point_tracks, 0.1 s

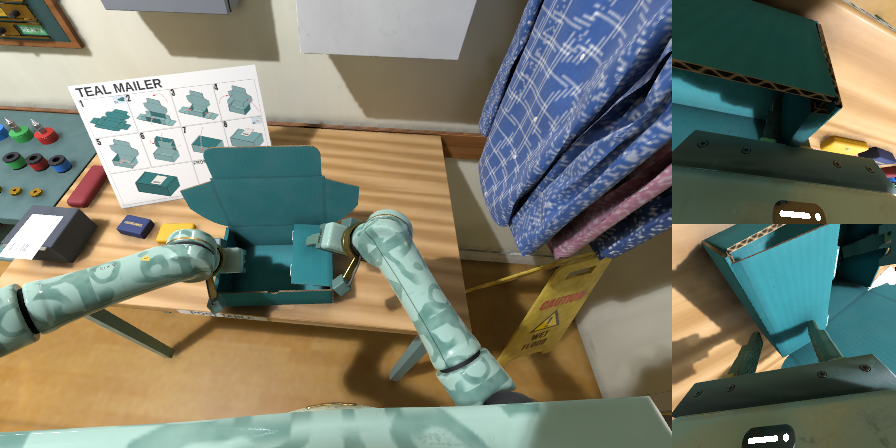R -22 47 664, -48 12 87, -85 -29 -43, 63. L -242 93 711, -2 19 98, -100 3 -2, 9. Base. Camera 1456, 0 -58 -82
0: (354.8, 241.4, 0.559)
1: (341.3, 249.8, 0.682)
2: (307.5, 239.8, 0.646)
10: (209.6, 259.5, 0.593)
11: (223.0, 263.7, 0.710)
12: (235.8, 263.3, 0.711)
base: (0.000, 0.000, 0.000)

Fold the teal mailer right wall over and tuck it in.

0: (342.3, 243.4, 0.566)
1: (337.7, 251.9, 0.690)
2: (302.1, 244.7, 0.662)
10: (210.6, 261.5, 0.595)
11: (225.8, 264.2, 0.713)
12: (234.5, 263.9, 0.714)
